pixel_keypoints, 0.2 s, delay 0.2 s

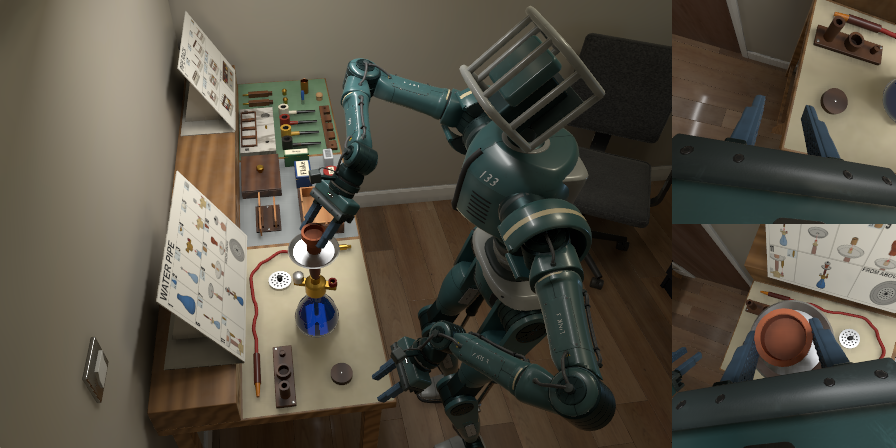R -52 25 1305, -51 81 28, -60 -57 56, 57. L 102 365 1267, -63 62 47, -18 -70 69, 44. Base. Camera 1291, 0 -70 -71

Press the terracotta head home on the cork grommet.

R503458508485533511468508506 L581700500
